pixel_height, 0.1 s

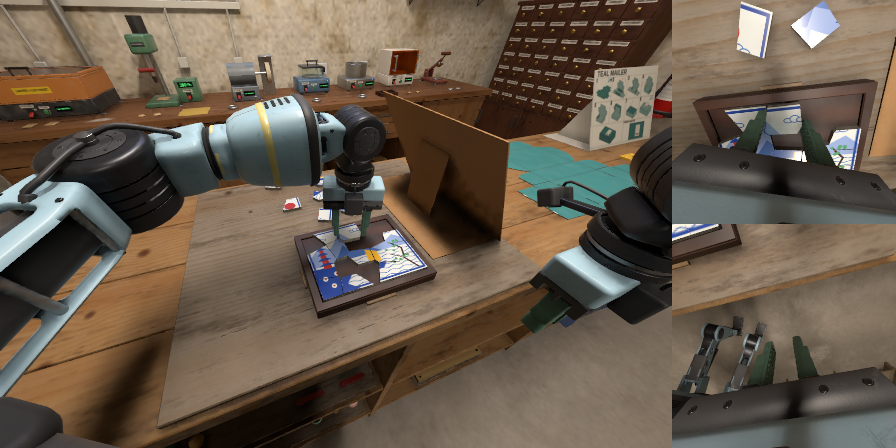R 272 285 140, 0 100 0, 94 0 34, 25. L 31 333 362, -1 100 2, 100 1 0, 48. Base. Head 10 41. Camera 388, 0 66 75, 100 0 0

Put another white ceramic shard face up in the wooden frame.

R543316103 L348228055500500500490 B500500500
